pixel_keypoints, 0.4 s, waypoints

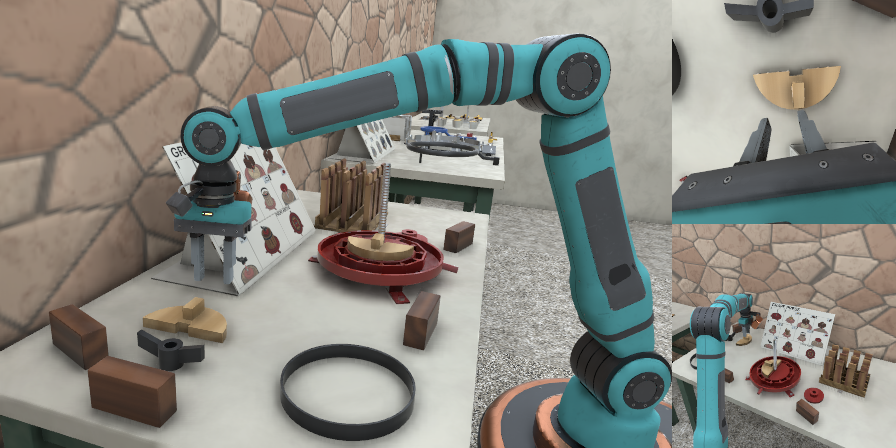R -199 81 815, -6 96 26, -99 -9 12, 38. Base. Camera 418, 5 -95 -30

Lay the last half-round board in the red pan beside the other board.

R360475492377586487345578496 B500500500
